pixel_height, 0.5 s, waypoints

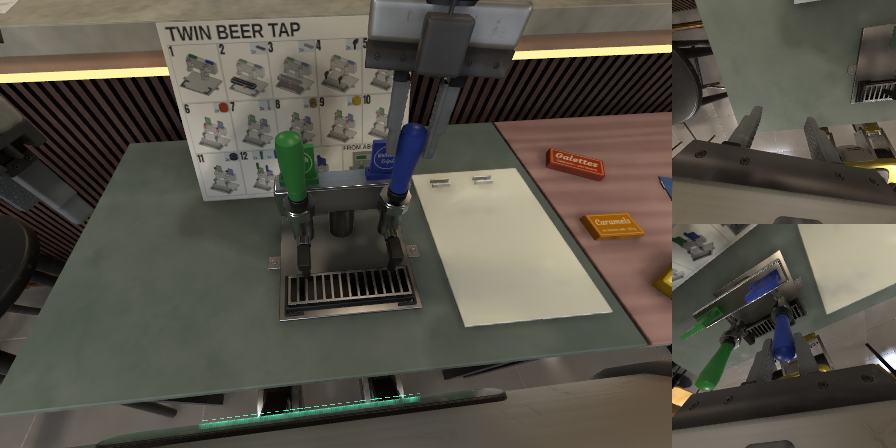R 80 185 236, -3 99 -16, 99 0 -17, 28. L -302 219 179, 0 100 0, 97 0 -24, 59. Base. Head -6 55. Camera 429, 0 82 57, 100 0 0

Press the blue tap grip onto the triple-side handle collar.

R408151231500500500491 L048202210500500500500 B500500500 E499500
